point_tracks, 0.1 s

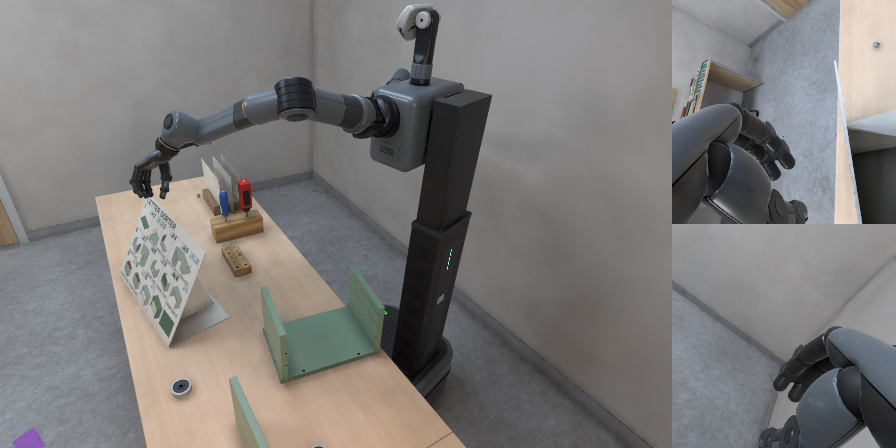R 194 -550 2016, -14 76 64, -48 -61 63, 36, tips 17 20 124, 26 73 125, 6 73 124, -15 73 121. L -527 -90 1220, -3 98 20, 96 9 -27, 31, tips 17 -23 124, 26 -71 124, 6 -70 124, -15 -70 121. Base. Camera 933, 3 -85 -53
0: (380.3, 84.9, 1.940)
1: (378.3, 111.6, 1.998)
2: (372.0, 106.4, 2.034)
3: (0.017, 0.020, 0.124)
4: (0.026, 0.073, 0.125)
5: (0.006, 0.073, 0.124)
6: (-0.015, 0.073, 0.121)
10: (152.3, 150.6, 1.196)
11: (161.7, 192.8, 1.213)
12: (147.1, 191.6, 1.227)
13: (0.017, -0.023, 0.124)
14: (0.026, -0.071, 0.124)
15: (0.006, -0.070, 0.124)
16: (-0.015, -0.070, 0.121)
base: (0.000, 0.000, 0.000)

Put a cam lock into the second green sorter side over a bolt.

0: (380.3, 84.8, 1.939)
1: (378.3, 111.5, 1.998)
2: (372.0, 106.4, 2.033)
3: (0.017, 0.021, 0.124)
5: (0.006, 0.074, 0.124)
6: (-0.015, 0.073, 0.120)
10: (152.3, 150.7, 1.196)
11: (161.8, 193.0, 1.213)
12: (147.1, 191.8, 1.227)
base: (0.000, 0.000, -0.048)
